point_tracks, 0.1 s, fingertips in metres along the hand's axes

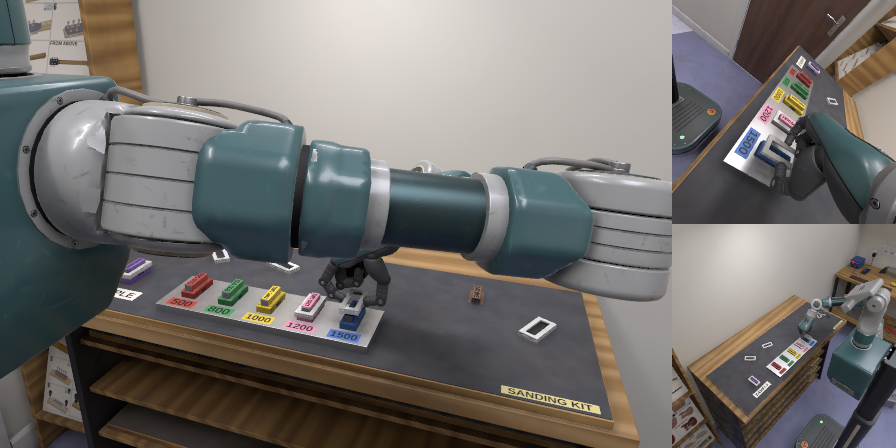R 28 129 794, -1 93 36, -95 -12 29, 15, tips 17 25 107, 18 67 108, 7 44 64, -10 42 58, -22 42 52. Base. Camera 456, 1 -93 -36
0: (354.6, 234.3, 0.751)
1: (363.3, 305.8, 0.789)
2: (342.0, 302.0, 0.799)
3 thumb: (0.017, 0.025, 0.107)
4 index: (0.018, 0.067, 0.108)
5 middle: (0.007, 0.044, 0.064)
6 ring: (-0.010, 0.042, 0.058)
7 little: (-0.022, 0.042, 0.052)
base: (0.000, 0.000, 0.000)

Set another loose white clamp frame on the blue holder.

0: (356.2, 234.6, 0.757)
1: (358.7, 306.3, 0.792)
2: (346.5, 304.0, 0.798)
3 thumb: (0.017, 0.028, 0.105)
4 index: (0.018, 0.062, 0.106)
6 ring: (-0.011, 0.042, 0.058)
7 little: (-0.021, 0.041, 0.053)
